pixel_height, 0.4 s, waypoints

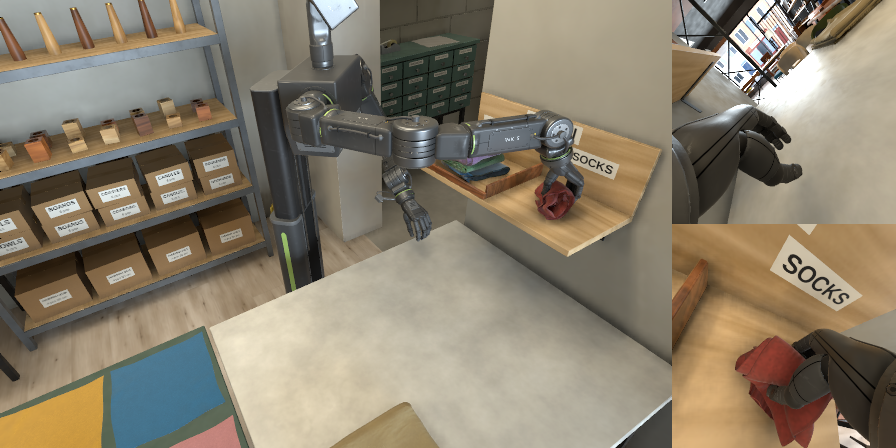R 489 563 832, -20 98 -1, 98 20 5, 22, tips 13 22 104, 17 56 105, 4 57 105, -11 51 102, -23 52 92. L 197 816 1041, 12 96 -25, -41 27 87, 29, tips 13 -18 105, 18 -60 106, 3 -60 105, -11 -62 102, -23 -62 92. Base. Camera 907, -4 58 81, 100 8 0

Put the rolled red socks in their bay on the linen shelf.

R557198340500500501498t499502500i500499499m500501500r500500500l500500500 L414235091500500500499t500500500i500500500m500500500r500500500l500500500 B500500500
